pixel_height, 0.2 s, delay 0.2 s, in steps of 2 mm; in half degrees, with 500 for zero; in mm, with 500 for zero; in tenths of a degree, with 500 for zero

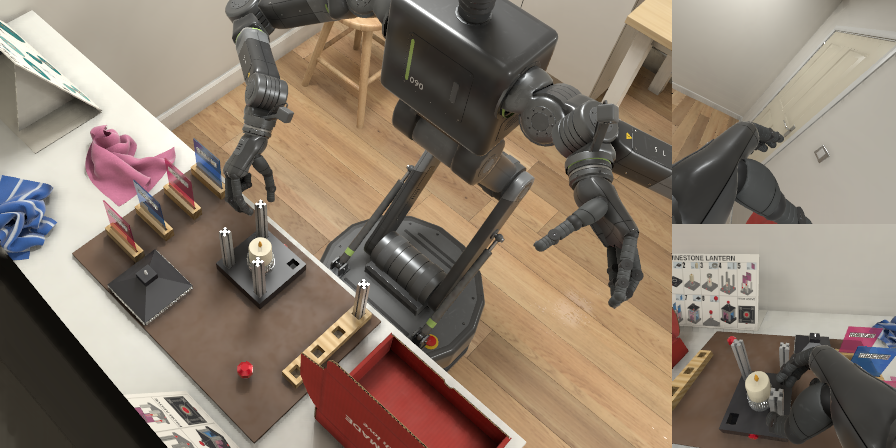R -93 1248 862, 34 81 -48, -81 -1 -58, 39, tips 15 19 124, 24 74 126, 7 74 125, -10 40 66, -21 39 60. L 370 831 483, -60 19 -77, -79 -4 61, 96, tips 15 12 123, 21 -106 124, 4 -106 125, -13 -107 122, -28 -104 102. Base. Camera 2205, 5 84 55, 100 -5 0

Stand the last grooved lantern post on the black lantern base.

R271202496501496501501t500500500i500499500m500500500r500500500l500500500 L580267687 B500500500
